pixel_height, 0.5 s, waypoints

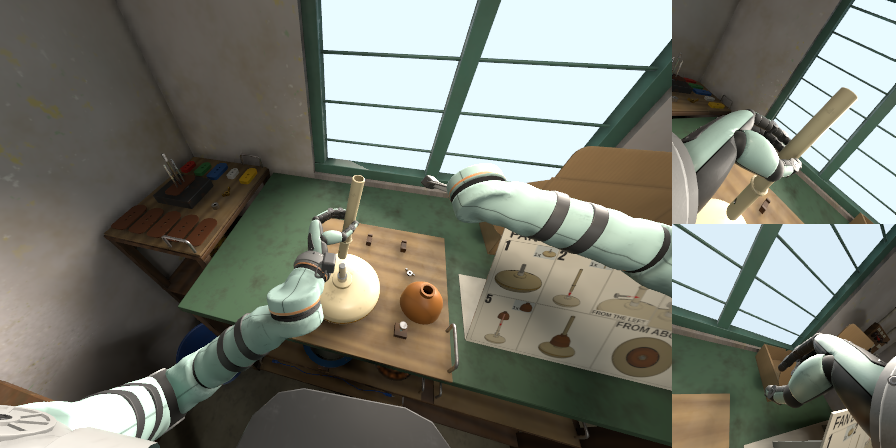R 288 376 403, 8 94 34, 75 -28 59, 15, tips 13 20 104, 13 58 105, 5 36 63. L 21 356 338, 80 12 58, 58 7 -81, 17, tips 13 -24 104, 18 -54 105, 3 -54 105. Base. Camera 640, -1 74 67, 100 1 0

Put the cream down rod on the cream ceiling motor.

R466203263500500500499t500500500i500500500m500499500 L341227281503494484486t502489497i500506498m500504499 B500500500
